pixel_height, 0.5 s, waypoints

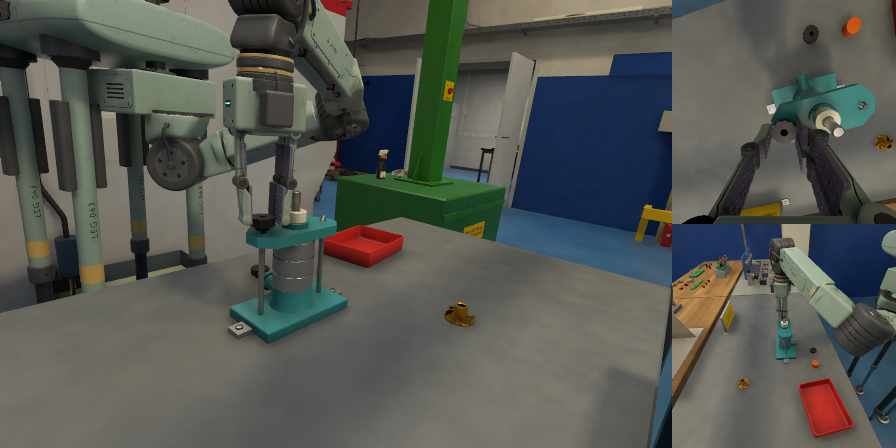R -83 111 449, 0 100 0, 86 0 51, 30. Base. Camera 273, 2 27 96, 100 -7 0

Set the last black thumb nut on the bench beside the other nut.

R262206164500384500470 B500500500
